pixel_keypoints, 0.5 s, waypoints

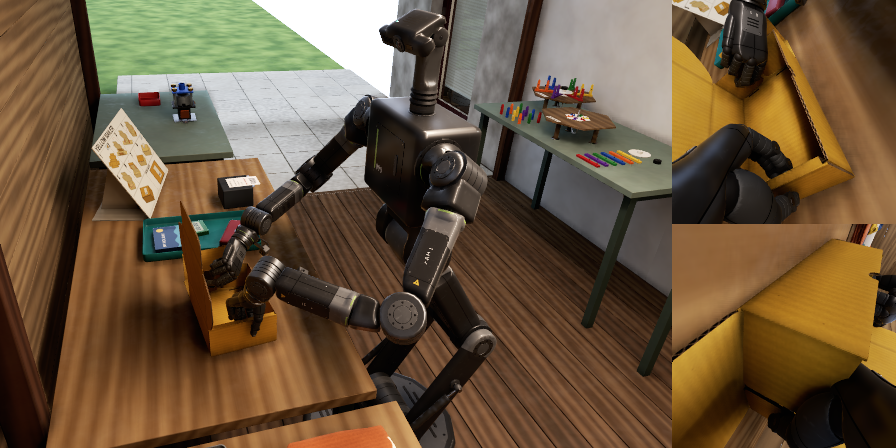R -358 157 1500, -88 48 -3, 35 60 -72, 0, tips 16 38 124, 27 50 124, 6 50 123, -10 43 56, -22 41 51. L -207 256 1327, -6 93 37, 57 34 -75, 4, tips 16 -36 123, 23 -54 122, 7 -56 122, -11 -44 55, -22 -42 51. Base. Camera 1728, 5 -87 -48

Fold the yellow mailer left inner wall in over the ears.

R408556507369583506371590506t504536481i493487493m499487492r500500500l500500500 L412594520417664509414661505t503475489i499504500m499506498r500500502l501501501 B500500500
